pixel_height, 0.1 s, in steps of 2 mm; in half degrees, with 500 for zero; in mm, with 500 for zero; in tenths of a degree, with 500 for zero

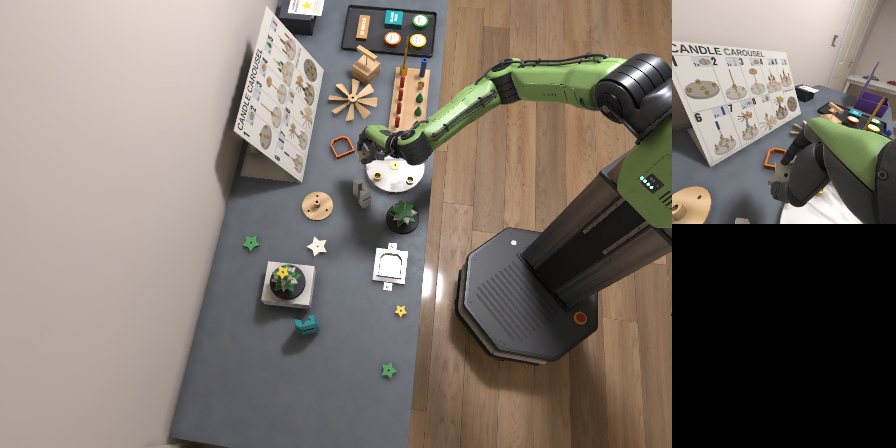R 24 1233 701, -42 90 -8, -28 -4 96, 14, tips 15 26 124, 15 66 125, 7 45 63, -10 43 57. Base. Camera 2164, -4 93 37, 100 4 0

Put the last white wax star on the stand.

R364159468499491499486t500508498i501493498m500499500r500499500 B500500500
